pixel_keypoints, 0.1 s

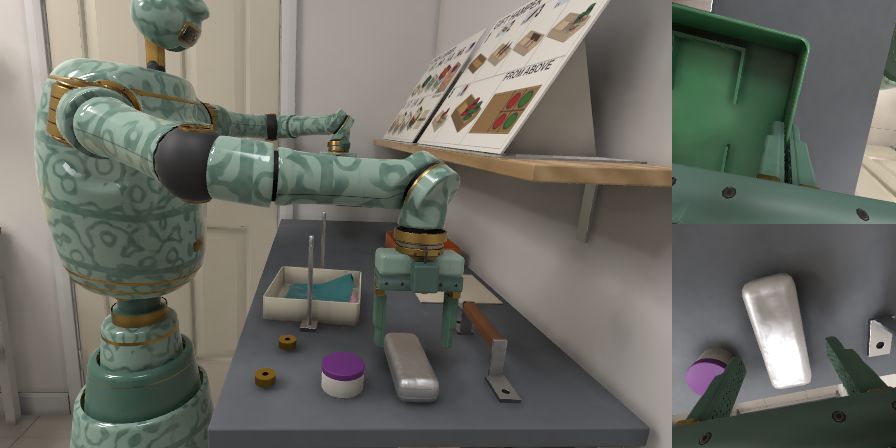R 107 157 572, -4 99 15, 100 3 6, 83. L 1 -94 1251, -5 100 1, -100 -5 2, 3. Base. Camera 335, 4 -97 -22

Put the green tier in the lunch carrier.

R581541500 L494378460490439459495440459 B500500500
